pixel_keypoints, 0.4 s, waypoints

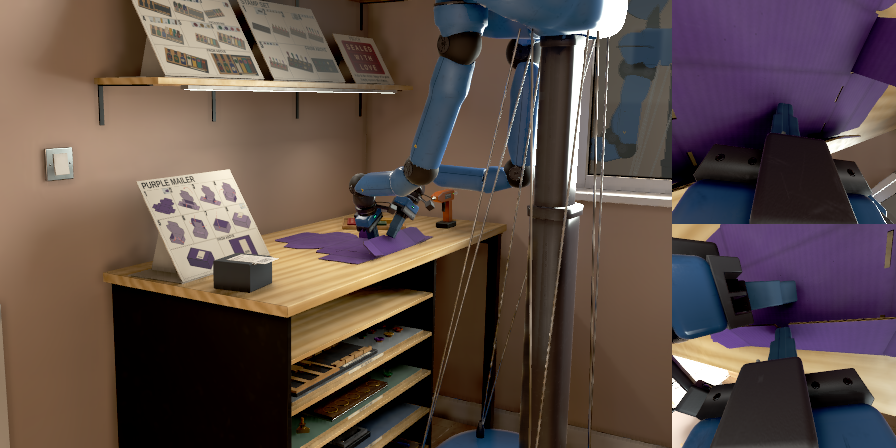R 183 31 2528, -46 88 -7, 45 31 84, 0. L 129 61 2562, 22 82 52, 48 -56 68, 0. Base. Camera 493, 1 -99 -16

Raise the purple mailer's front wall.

R588456498575507502579508505 L530486501539529500536534500 B499499498
